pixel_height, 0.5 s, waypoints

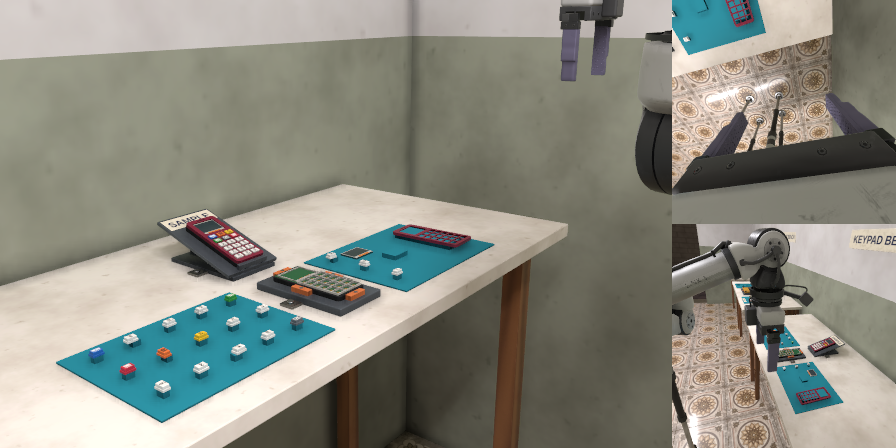R 378 87 1092, 0 100 0, 64 0 77, 110. Base. Camera 386, 0 29 96, 100 1 0

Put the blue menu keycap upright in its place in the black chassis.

R584069299500500500500 B513512500
